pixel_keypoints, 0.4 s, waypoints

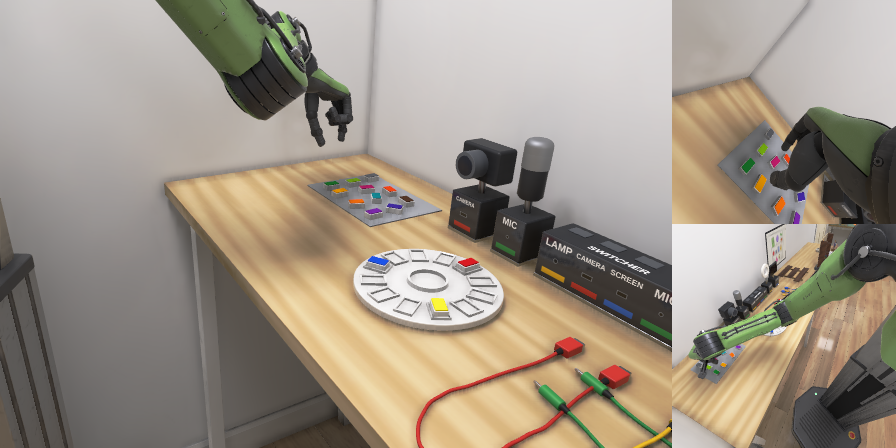R -10 -175 1073, 13 96 26, 76 -27 59, 22, tips 15 21 125, 15 72 126, 6 43 74, -10 40 66. Base. Camera 1245, 3 -91 -41

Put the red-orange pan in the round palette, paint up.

R548317508542409515563404507t500500500i500500500m500500500r500500500 B500500500
